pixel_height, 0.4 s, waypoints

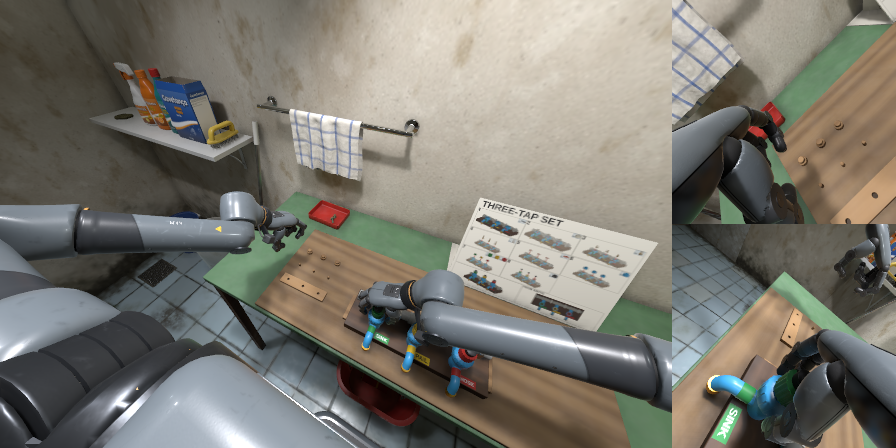R 113 599 268, 0 100 1, -86 -1 51, 49, tips 16 14 123, 27 79 125, 6 79 124, -13 40 66. L -143 522 460, 0 100 1, -61 1 -79, 22, tips 17 -19 107, 26 -73 109, 6 -44 74, -13 -40 66. Base. Camera 704, 0 70 72, 100 0 0

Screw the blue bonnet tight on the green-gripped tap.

R377313105500502500493t500505500i500496500m500496500r500500500 L289241182500500500499t500500500i500500500m500500500r500500500
